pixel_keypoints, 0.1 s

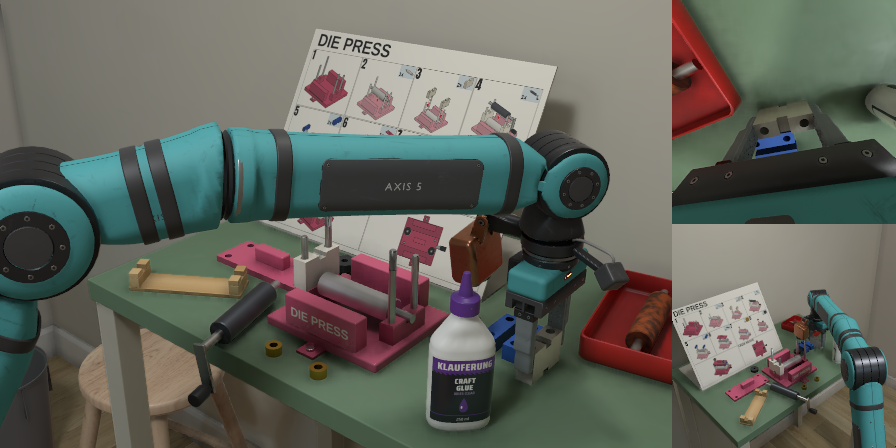R 247 150 1001, 0 91 41, -65 31 -69, 69. Camera 578, -1 -91 -41

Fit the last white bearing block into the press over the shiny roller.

R711524492717640490685680495
